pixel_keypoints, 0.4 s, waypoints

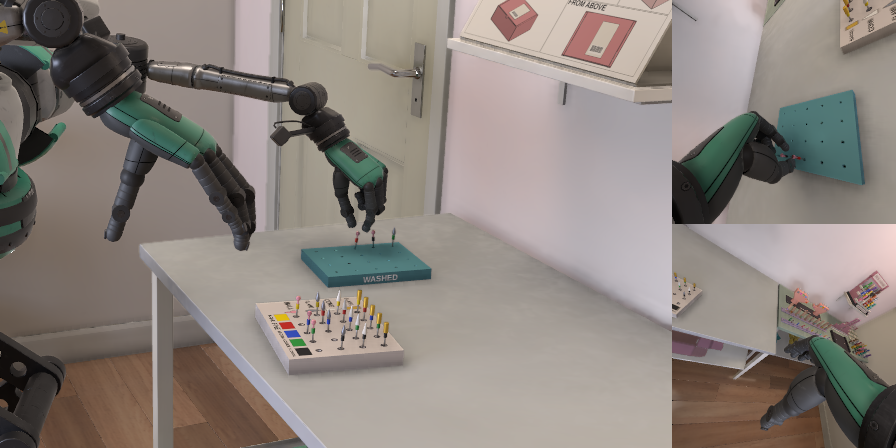R -147 6 1044, -4 95 30, 100 2 8, 96, tips 15 -12 123, 21 106 124, 4 106 125, -13 107 122, -28 104 102. L 39 -3 1866, 4 89 46, -81 -24 54, 5, tips 15 -32 125, 15 -61 126, 6 -43 74, -10 -40 66, -21 -39 59. Camera 614, 4 -95 -30

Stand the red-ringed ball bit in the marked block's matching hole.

R342319500 L519422504513514505527521504t500499500i500500500m500500499r500500499l500500500
